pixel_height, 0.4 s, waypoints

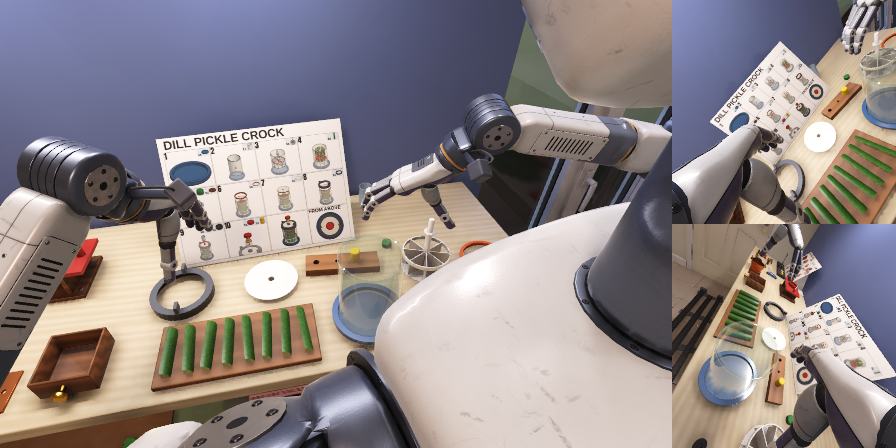R 122 432 531, -1 100 -1, -98 -1 21, 96, tips 15 -31 112, 21 123 112, 4 124 113, -12 125 110, -29 120 89. L -243 388 424, 0 100 0, -16 0 -99, 96, tips 15 12 123, 21 -106 124, 4 -106 125, -13 -107 122, -28 -104 102. Base. Camera 621, -1 63 78, 100 2 0

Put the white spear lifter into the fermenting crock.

R434206174501514498500t500499499i500501500m500500500r500500500l500500500 L187247232 B500500500
